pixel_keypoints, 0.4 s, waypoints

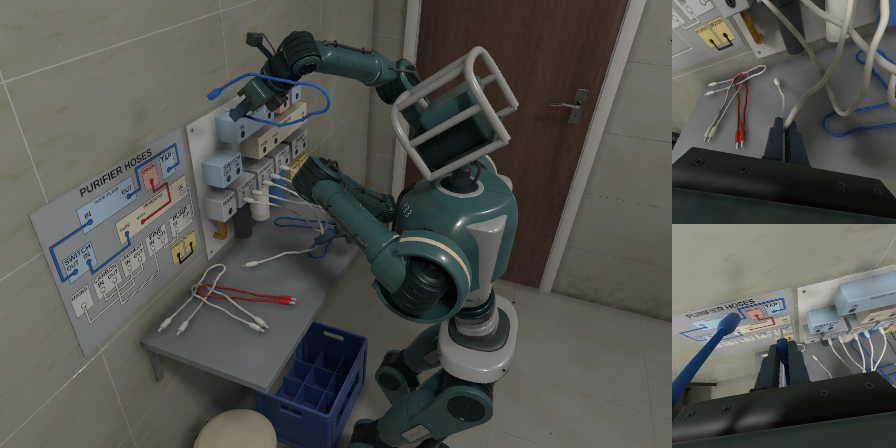R -204 -233 1050, -68 39 63, 39 -53 75, 13. L -43 45 1390, -82 41 40, 43 -1 90, 5. Base. Camera 1763, 1 -83 -56

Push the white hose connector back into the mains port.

R437285500400336505405331495 L517503510487527520477529504
